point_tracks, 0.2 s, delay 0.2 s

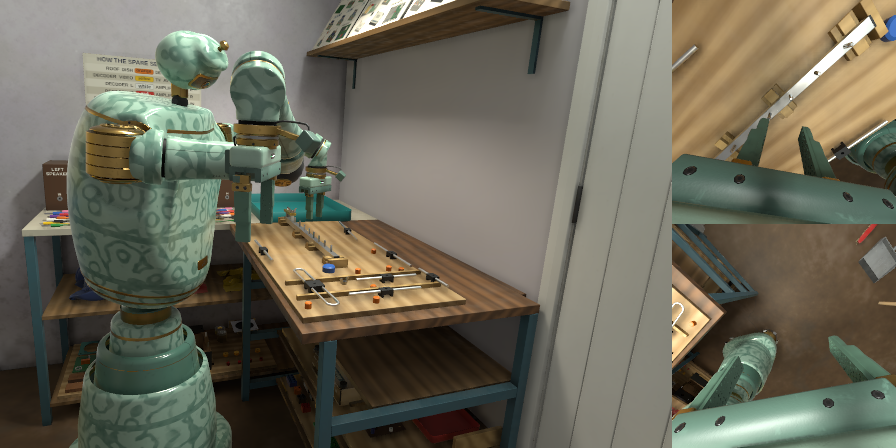R -124 0 710, -6 97 23, -13 22 -97, 110. L -70 -31 1471, -6 97 23, -57 16 -81, 39. Base. Camera 440, 6 -97 -23
0: (256.2, 144.9, 0.683)
1: (266.3, 214.8, 0.773)
2: (241.1, 233.2, 0.647)
10: (315.0, 176.1, 1.444)
11: (307.5, 214.6, 1.447)
12: (318.8, 212.0, 1.495)
base: (0.000, 0.000, 0.000)

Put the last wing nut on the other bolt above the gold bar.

0: (256.1, 145.0, 0.683)
1: (266.2, 214.9, 0.773)
2: (241.0, 233.3, 0.647)
10: (325.2, 180.3, 1.351)
11: (316.9, 221.4, 1.354)
12: (329.3, 218.7, 1.400)
